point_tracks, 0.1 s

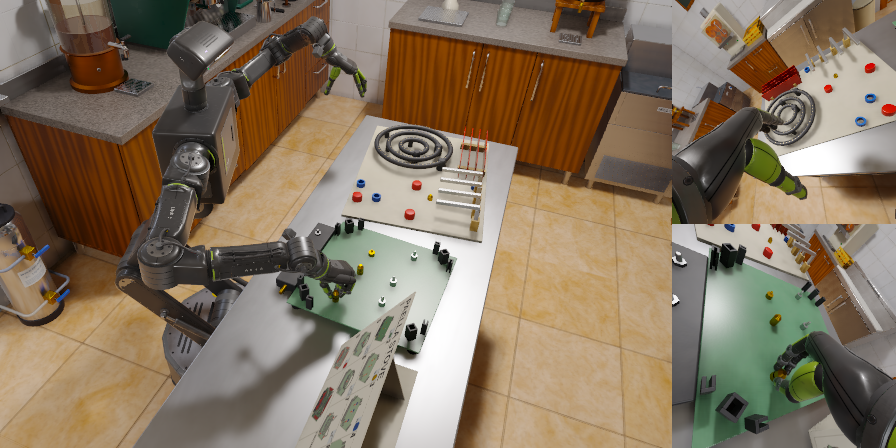R -1 175 1318, -3 76 65, 87 -30 40, 7, tips 15 34 124, 24 56 125, 6 57 125, -10 43 56, -22 41 51. L 29 -434 1696, -3 76 65, -100 -4 0, 96, tips 15 12 123, 21 -106 124, 4 -106 125, -13 -107 122, -28 -104 102. Base. Camera 1948, 3 -76 -65
0: (336.0, 257.9, 1.240)
1: (329.9, 293.2, 1.313)
2: (339.1, 289.4, 1.323)
3: (0.015, 0.034, 0.124)
4: (0.024, 0.056, 0.125)
5: (0.006, 0.057, 0.125)
6: (-0.010, 0.043, 0.056)
7: (-0.022, 0.041, 0.051)
10: (345.1, 56.5, 1.617)
11: (326.1, 91.0, 1.696)
12: (361.2, 92.2, 1.696)
13: (0.015, 0.012, 0.123)
14: (0.021, -0.106, 0.124)
15: (0.004, -0.106, 0.125)
16: (-0.013, -0.107, 0.122)
17: (-0.028, -0.104, 0.102)
base: (0.000, 0.000, 0.000)

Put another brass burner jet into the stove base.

0: (335.4, 257.7, 1.241)
1: (330.0, 291.5, 1.317)
2: (337.6, 290.6, 1.320)
3: (0.018, 0.053, 0.117)
4: (0.022, 0.046, 0.121)
5: (0.005, 0.047, 0.120)
7: (-0.021, 0.041, 0.052)
10: (345.0, 56.4, 1.617)
11: (326.0, 90.9, 1.696)
12: (361.1, 92.2, 1.696)
